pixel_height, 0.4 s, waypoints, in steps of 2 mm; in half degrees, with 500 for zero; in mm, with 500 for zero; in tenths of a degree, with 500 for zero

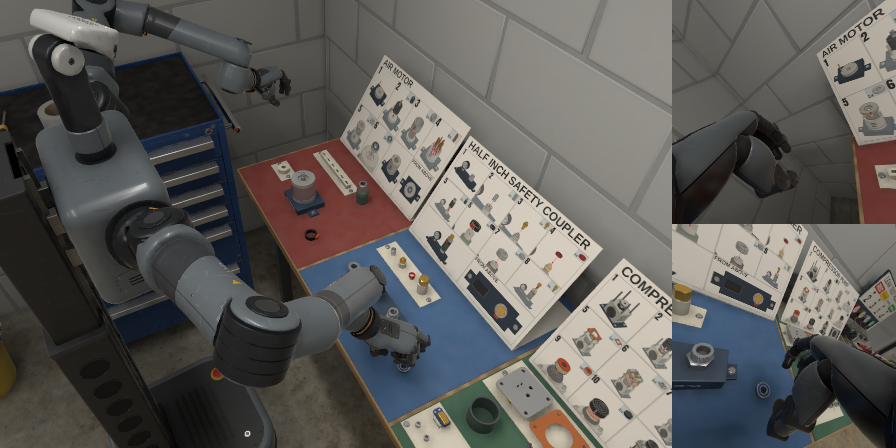R 131 975 578, 11 99 -1, 99 -11 -12, 28, tips 17 16 108, 27 77 111, 6 44 75, -13 40 66. L -165 847 1361, 19 93 32, -47 37 -80, 26, tips 17 -26 123, 25 -68 124, 6 -68 124, -13 -41 67. Base. Camera 1861, 0 71 70, 100 0 0

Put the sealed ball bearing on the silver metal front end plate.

R402369411502500513496t500502499i500497498m500501500r500500501 L279096507500500500501t500500500i500500500m500500500r500500499 B500500500
